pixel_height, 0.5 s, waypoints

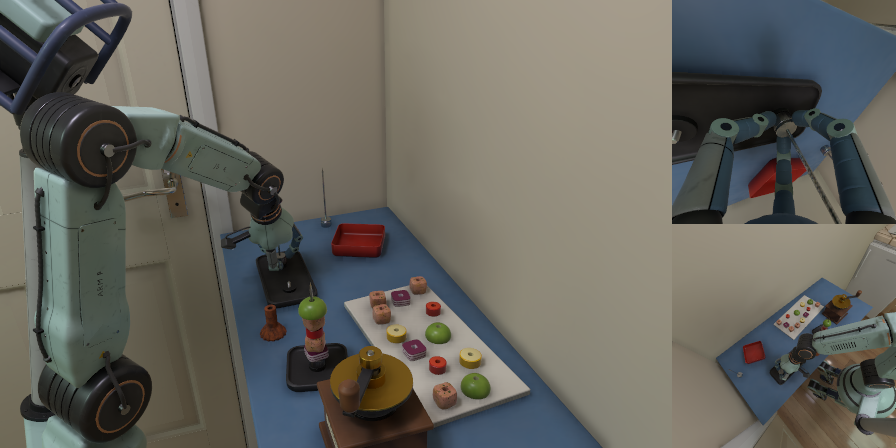R -151 574 1027, 4 89 45, 6 -45 89, 22, tips 0 -19 146, 17 9 147, -17 9 147. Base. Camera 605, -2 44 90, 100 5 0

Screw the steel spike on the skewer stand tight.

R278256031501576500485t500510496i486493493m513492494 B500500500
